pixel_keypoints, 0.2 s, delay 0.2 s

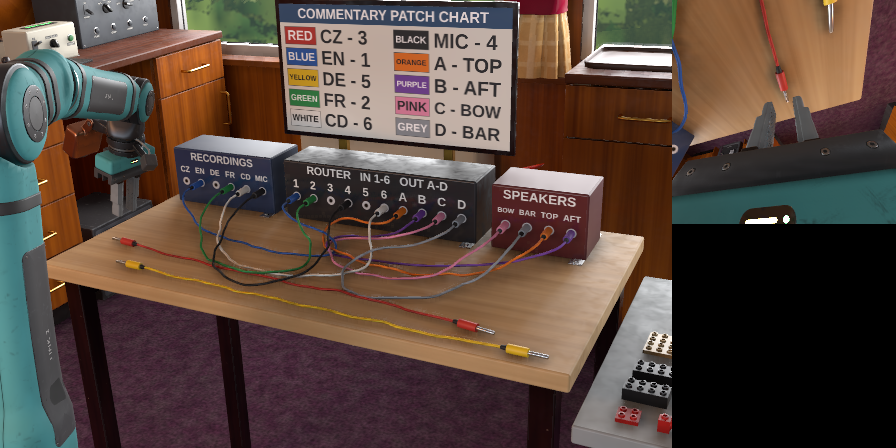R -411 -34 1694, -13 87 48, -57 33 -75, 24. Camera 648, -5 -93 -36

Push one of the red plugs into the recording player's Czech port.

R292408506298486504284495507
